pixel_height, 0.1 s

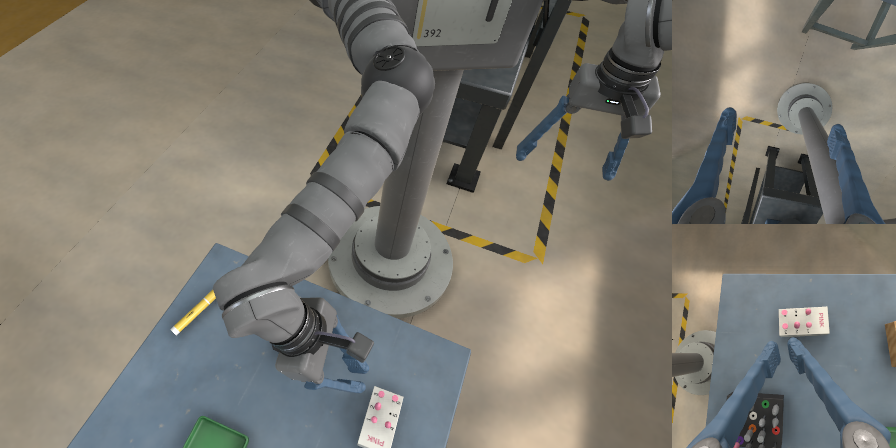R 30 644 157, 47 87 -13, -23 -1 -97, 12. L 384 504 471, 0 100 0, -95 0 31, 124. Camera 734, 0 83 56, 100 0 0

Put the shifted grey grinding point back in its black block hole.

R329346090502469499500 L564159230
